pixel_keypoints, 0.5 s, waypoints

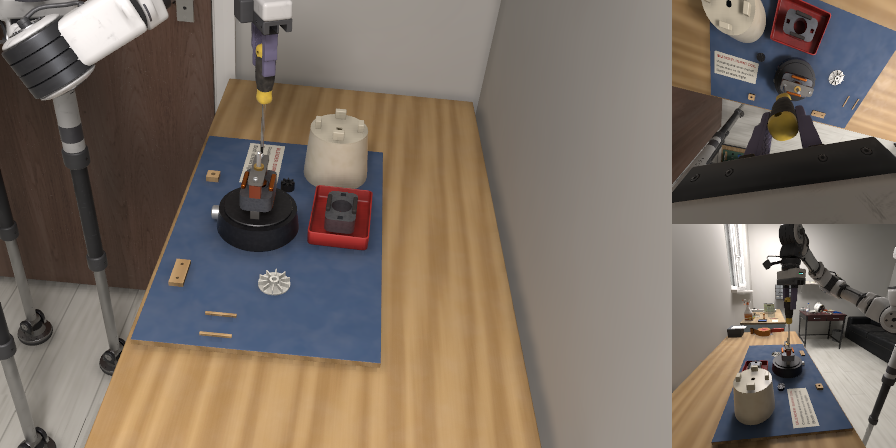R -117 -261 1147, -8 79 61, 43 58 -69, 32. Base. Camera 827, 8 -79 -61

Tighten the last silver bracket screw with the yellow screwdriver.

R430158502435259499420272504 B500500500
